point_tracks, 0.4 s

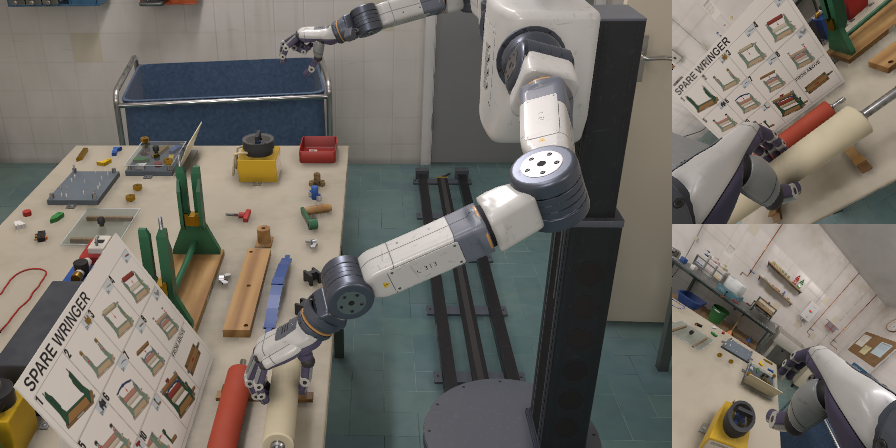R -107 -421 2054, -48 75 46, -87 -48 -11, 52, tips 15 13 124, 24 80 125, 7 80 125, -10 40 66, -22 39 59. L -84 258 1222, 2 89 45, 100 0 -5, 40, tips 16 -18 125, 21 -72 126, 4 -73 126, -13 -73 121, -28 -69 109. Base. Camera 882, -2 -89 -45
0: (315.6, 25.2, 1.999)
1: (306.3, 71.2, 2.057)
2: (282.8, 57.6, 2.050)
3: (0.015, 0.013, 0.124)
4: (0.024, 0.080, 0.125)
5: (0.007, 0.080, 0.125)
6: (-0.010, 0.040, 0.066)
7: (-0.022, 0.039, 0.059)
10: (278.0, 322.8, 1.168)
11: (300.9, 386.5, 1.221)
12: (263.2, 386.0, 1.224)
13: (0.016, -0.018, 0.125)
14: (0.021, -0.072, 0.126)
15: (0.004, -0.073, 0.126)
16: (-0.013, -0.073, 0.121)
17: (-0.028, -0.069, 0.109)
base: (0.000, 0.000, 0.000)

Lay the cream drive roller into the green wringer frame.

0: (315.8, 25.2, 2.000)
1: (306.6, 71.3, 2.058)
2: (283.0, 57.6, 2.051)
4: (0.024, 0.081, 0.125)
5: (0.007, 0.081, 0.125)
10: (269.8, 257.5, 1.139)
11: (287.2, 325.7, 1.192)
12: (258.4, 325.0, 1.194)
13: (0.016, -0.050, 0.116)
14: (0.020, -0.056, 0.122)
15: (0.004, -0.064, 0.123)
16: (-0.012, -0.069, 0.121)
17: (-0.027, -0.067, 0.109)
